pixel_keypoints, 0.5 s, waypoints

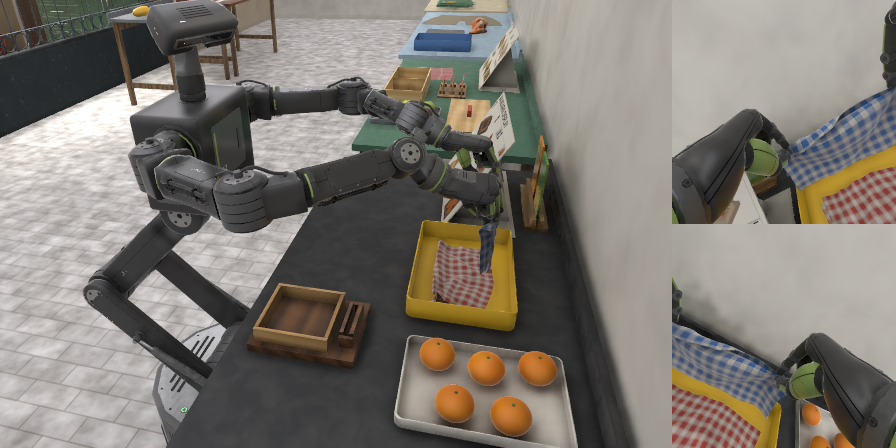R 301 -12 985, 44 73 52, 88 -24 -40, 0, tips 16 39 124, 17 53 126, 6 45 62, -11 43 56, -22 42 51. L 346 -99 1153, 43 88 20, -84 31 44, 0, tips 16 -43 122, 16 -58 124, 7 -45 62, -10 -43 56, -22 -42 51. Base. Camera 711, -2 -86 -51

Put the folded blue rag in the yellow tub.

R648477510661547508671543508t501517494i502483493m500500501r501500500l500500500 L642412508658483507666479506t501490496i502511496m500500500r500500500l500500500 B500500500
